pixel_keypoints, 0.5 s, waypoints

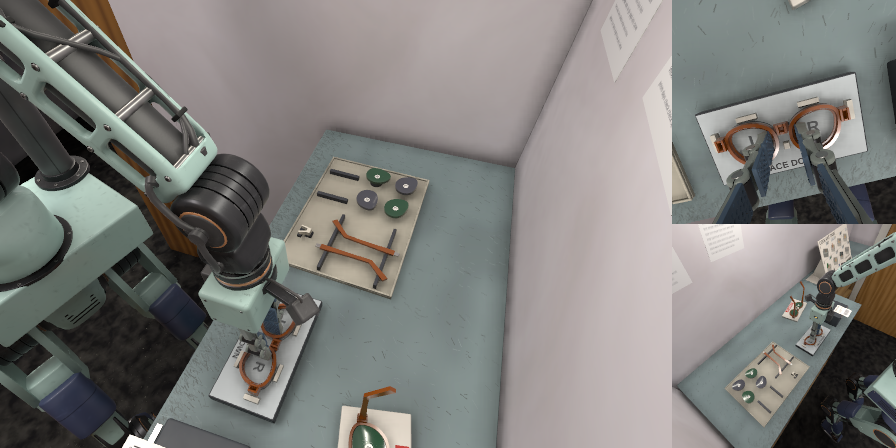R -100 162 559, 0 65 76, -32 72 -61, 29. Camera 1460, -1 -64 -77

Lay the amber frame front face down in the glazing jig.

R417607510437648505425688511
